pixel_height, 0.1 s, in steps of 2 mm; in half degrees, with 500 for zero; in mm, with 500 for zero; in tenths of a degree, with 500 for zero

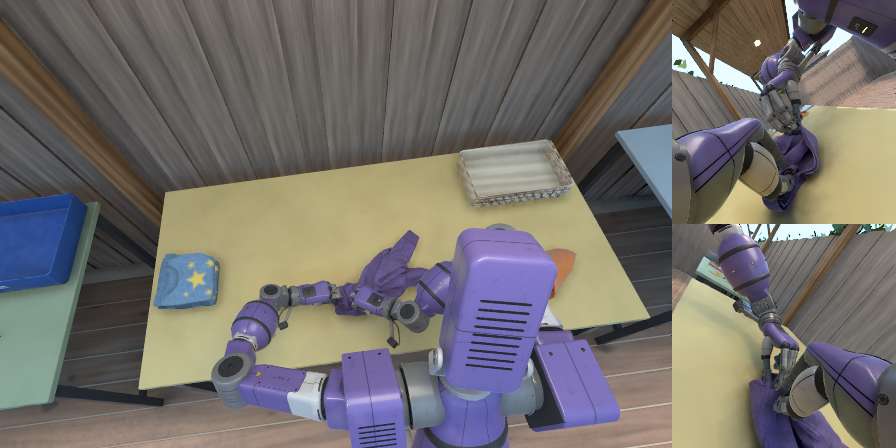R 3 1100 325, -29 94 18, -78 -34 52, 0, tips 15 36 125, 21 49 125, 5 51 126, -12 47 121. L -63 1141 357, 57 82 12, -80 58 -16, 0, tips 15 -37 123, 16 -60 124, 7 -44 70, -10 -40 62. Base. Camera 1943, -5 87 49, 100 6 0

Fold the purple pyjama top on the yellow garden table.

Rt505538481i497478489m500489494r500500500 L336298401500500500502t500501501i500499500m500500501r500499501 B500500500
